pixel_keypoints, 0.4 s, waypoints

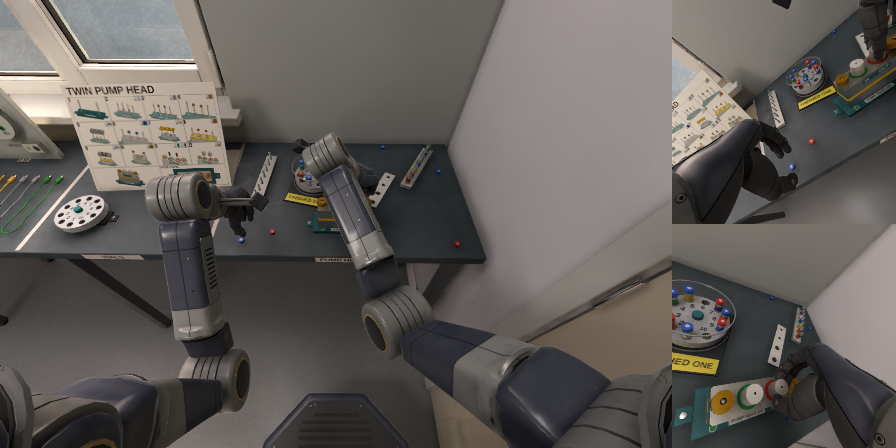R 44 -67 717, 0 62 79, 64 -61 48, 18, tips 14 30 124, 24 63 125, 7 63 125, -10 40 61, -21 39 55. L -210 1 637, 0 62 78, -1 78 -62, 29, tips 15 -25 124, 24 -69 125, 6 -69 126, -10 -40 66, -22 -39 60. Base. Head 0 52. Camera 636, 0 -61 -79

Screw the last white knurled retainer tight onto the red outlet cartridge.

R519405500514469493517450506t500498500i500503500m500502500r500500502l501500501 L392442500t500500500i500501500m500501500r500500500l500500500 B500500500
